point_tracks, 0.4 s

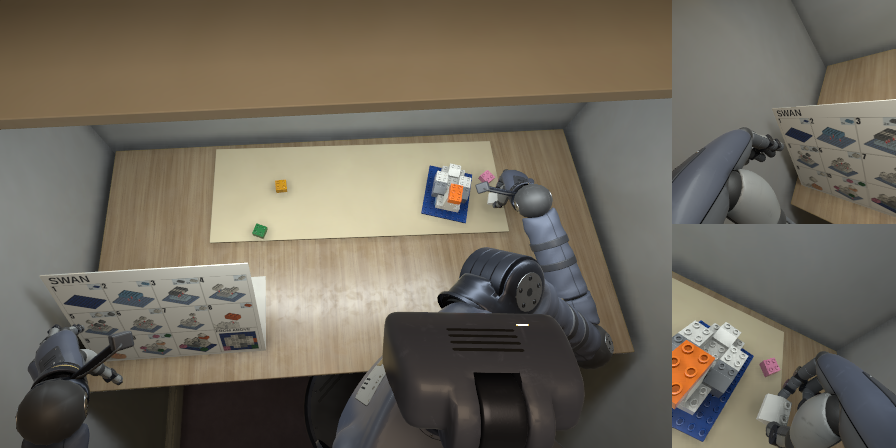R 426 -71 1099, -2 38 93, 27 -89 37, 14, tips 15 26 124, 16 66 125, 7 43 65, -10 41 57, -22 41 52. L -415 225 719, -2 37 93, 74 63 -24, 96, tips 15 12 123, 21 -106 124, 4 -106 125, -13 -107 122, -28 -104 102. Camera 1098, 2 -37 -93
0: (515.4, 173.8, 0.988)
1: (495.6, 201.6, 1.093)
2: (497.3, 190.4, 1.105)
3: (0.015, 0.026, 0.124)
4: (0.016, 0.066, 0.125)
5: (0.007, 0.043, 0.065)
6: (-0.010, 0.041, 0.057)
7: (-0.022, 0.041, 0.052)
10: (51.7, 346.9, 0.607)
11: (114.9, 377.9, 0.705)
12: (74.6, 330.4, 0.732)
13: (0.015, 0.012, 0.123)
14: (0.021, -0.106, 0.124)
15: (0.004, -0.106, 0.125)
16: (-0.013, -0.107, 0.122)
17: (-0.028, -0.104, 0.102)

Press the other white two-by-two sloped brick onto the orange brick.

0: (513.1, 165.1, 0.955)
1: (494.8, 192.2, 1.062)
2: (492.1, 185.4, 1.069)
3: (0.017, 0.047, 0.118)
4: (0.019, 0.045, 0.118)
5: (0.007, 0.045, 0.063)
7: (-0.021, 0.041, 0.052)
10: (51.5, 346.8, 0.607)
11: (114.8, 377.8, 0.705)
12: (74.5, 330.3, 0.733)
